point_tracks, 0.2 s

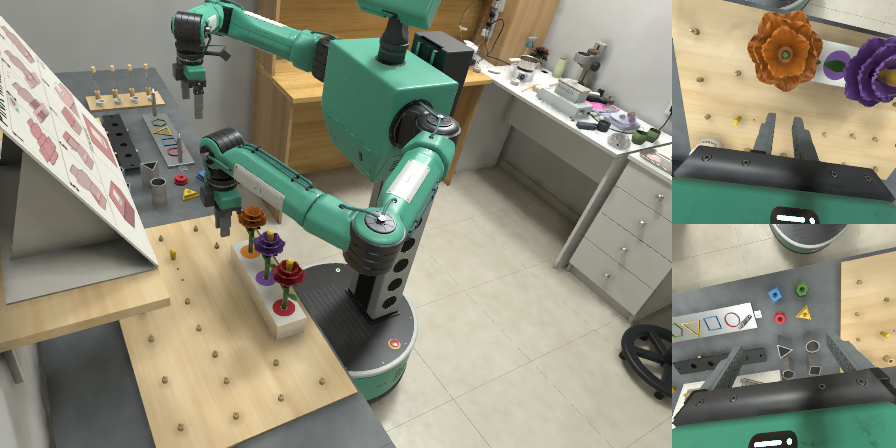R -398 -331 1383, -15 78 61, 48 60 -64, 110. L -260 7 1148, -14 78 61, 49 59 -64, 23. Base. Camera 922, 15 -77 -62
0: (189.8, 60.9, 1.309)
1: (184.3, 93.0, 1.424)
2: (198.3, 114.0, 1.341)
10: (221.5, 183.0, 1.074)
11: (224.8, 231.8, 1.134)
12: (218.3, 220.7, 1.162)
base: (0.000, 0.000, 0.000)

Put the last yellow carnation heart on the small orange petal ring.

0: (189.9, 61.0, 1.309)
1: (184.3, 93.1, 1.425)
2: (198.3, 114.1, 1.341)
10: (200.1, 190.3, 1.109)
11: (203.9, 237.3, 1.169)
12: (198.2, 226.3, 1.196)
